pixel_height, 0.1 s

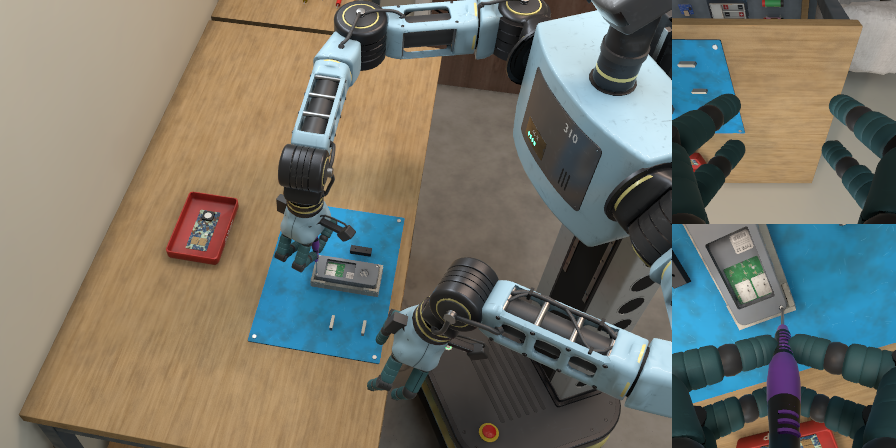R -50 1059 764, -1 100 -1, -52 -1 -86, 3, tips 18 -10 107, 19 9 107, -19 5 109, -19 -5 109. L 78 957 497, -34 94 7, -19 0 -98, 58, tips 19 37 131, 19 -36 131, -19 -37 131, -19 36 131. Base. Camera 1135, 0 79 62, 100 0 0

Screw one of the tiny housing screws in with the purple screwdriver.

R310250073500564500497t499510492i507485486m500483483r500517483 L389364178500500500501t500500500i500500500m500500500r500500500
